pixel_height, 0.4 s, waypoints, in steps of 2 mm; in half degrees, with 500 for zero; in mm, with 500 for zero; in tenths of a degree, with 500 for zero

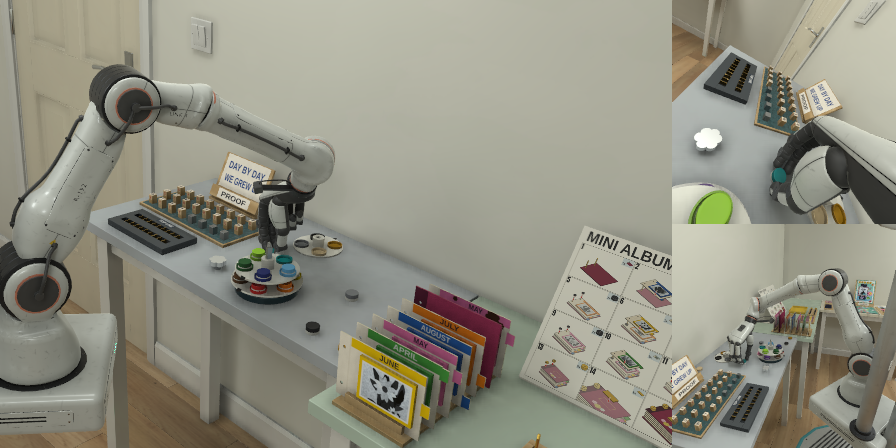R -79 771 1584, 0 100 0, -42 1 91, 22, tips 21 45 177, 34 88 178, 9 88 178, -14 57 94, -30 55 84. Base. Camera 1595, 3 40 91, 100 -8 0

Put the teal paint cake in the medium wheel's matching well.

R275239425500500500483t500508498i499499499m500496498r500500495l501501496 B500500500
